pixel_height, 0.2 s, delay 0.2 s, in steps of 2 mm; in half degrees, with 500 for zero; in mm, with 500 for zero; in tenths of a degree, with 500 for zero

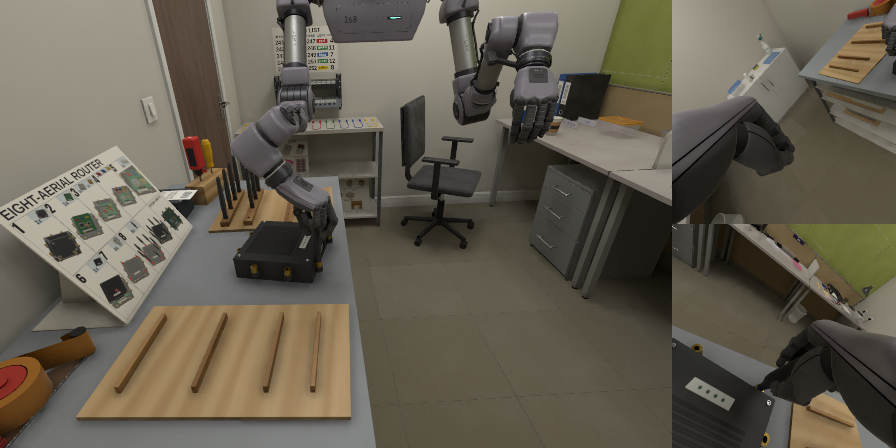R -57 380 683, 3 100 0, 99 -3 -16, 21, tips 15 29 125, 22 65 125, 5 65 125, -11 41 63, -27 38 58. L 375 199 740, 0 100 -1, 28 1 96, 0, tips 14 -39 124, 21 -48 125, 5 -49 125, -11 -51 122, -29 -52 109. Base. Camera 1366, -2 47 88, 100 3 0

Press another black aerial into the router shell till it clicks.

R313207521501501500503t500498500i500500500m500500500r500499502l500500501 L515136584t501497499i500497500m500501499r499499500l500500500 B500500500
